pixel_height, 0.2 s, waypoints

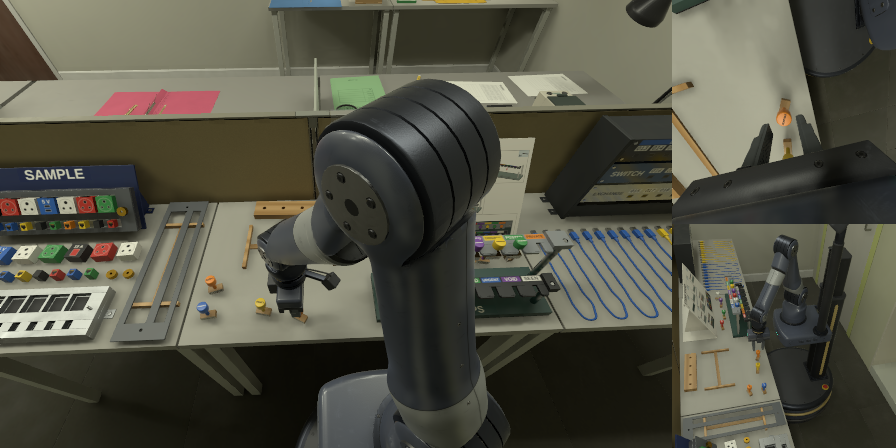R -89 633 300, 0 100 0, 4 0 -100, 36. Head -3 50. Camera 717, 0 77 64, 100 0 0

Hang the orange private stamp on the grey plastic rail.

R296304071500491500500 E499500
